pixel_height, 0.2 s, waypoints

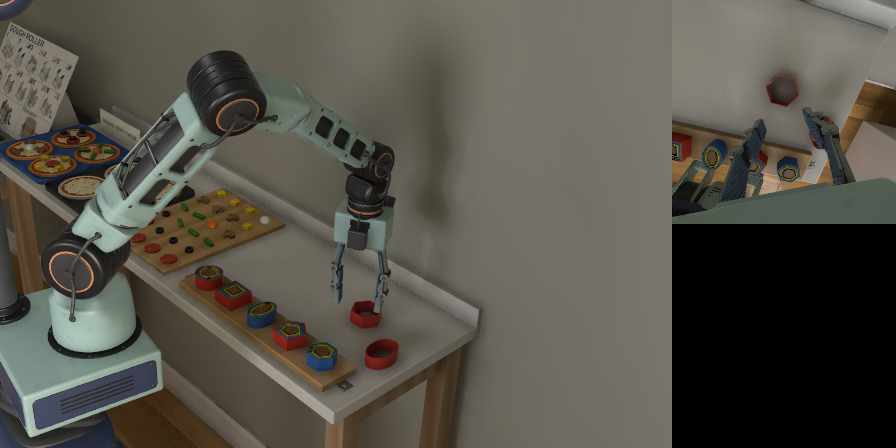R 82 888 1340, -1 100 0, 96 1 -29, 66. Base. Camera 968, 2 48 88, 100 -5 0

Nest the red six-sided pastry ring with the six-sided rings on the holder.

R365290071500500499500 B500500500
